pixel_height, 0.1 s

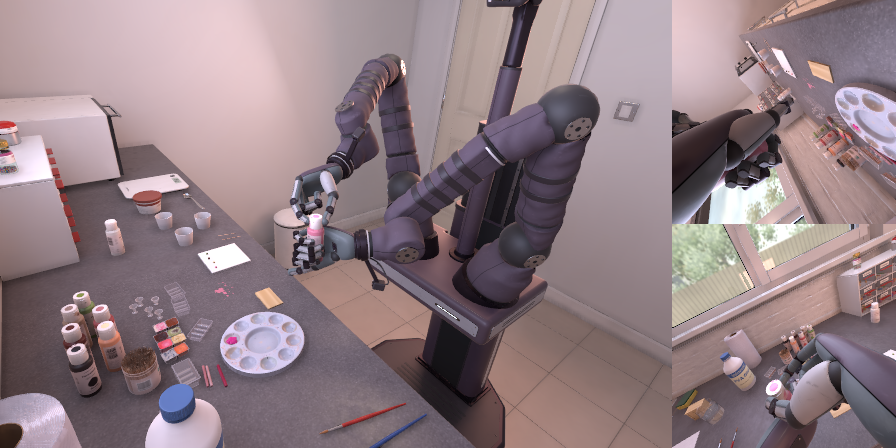R -23 347 666, 6 51 -86, -100 0 -7, 8, tips 19 24 140, 14 56 138, 7 38 65, -9 37 58, -23 36 52. L -77 431 608, -79 8 -61, 60 -12 -79, 0, tips 72 -109 89, 21 -31 68, 5 -26 58, -11 -25 58, -26 -32 71. Camera 594, 3 47 88, 100 -5 0

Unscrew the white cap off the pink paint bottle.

R315217249498492500492t501547478i508460477m500500500r500500500l500500500 L284268163499501501500t499500500i501497494m500496497r500497497l499500497
